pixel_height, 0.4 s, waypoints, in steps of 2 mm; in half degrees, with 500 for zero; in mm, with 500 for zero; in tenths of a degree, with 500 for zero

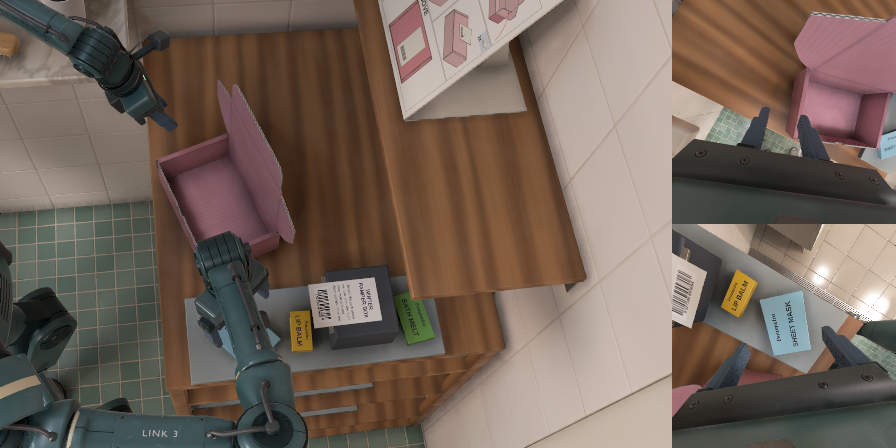R -14 1300 413, 14 99 -10, -64 1 -77, 101. L -160 1259 759, 42 90 6, 43 -14 -89, 40. Base. Camera 2156, 10 91 41, 99 -11 0

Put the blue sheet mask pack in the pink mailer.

R239332394500504501500 L163113449 B500500500
